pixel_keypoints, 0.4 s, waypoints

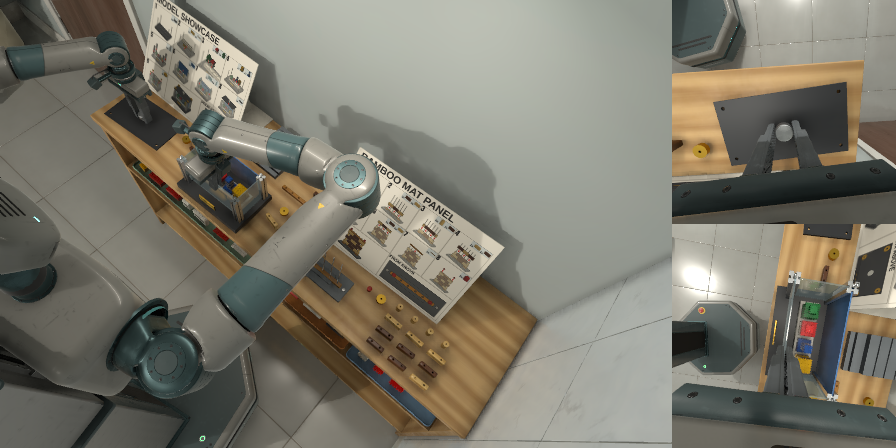R -321 -107 1146, -21 34 91, 62 -68 40, 2. L -610 -343 1364, -9 45 89, -81 -55 20, 29. Base. Camera 1141, 9 -44 -89

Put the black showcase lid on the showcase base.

R378413514378445514382441511 L295296500303332499312342501 B500500500
